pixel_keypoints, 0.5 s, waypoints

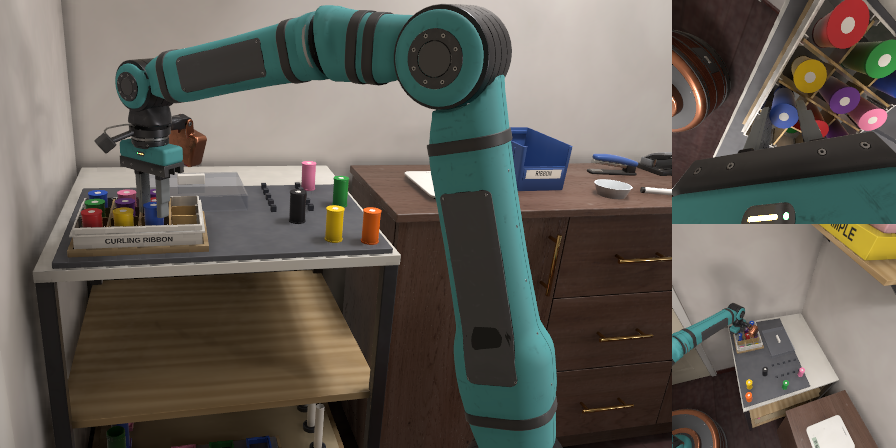R -333 -29 1137, -6 93 35, -86 -23 46, 34. Camera 481, 6 -93 -35

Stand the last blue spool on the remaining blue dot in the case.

R316387504328486505310478502
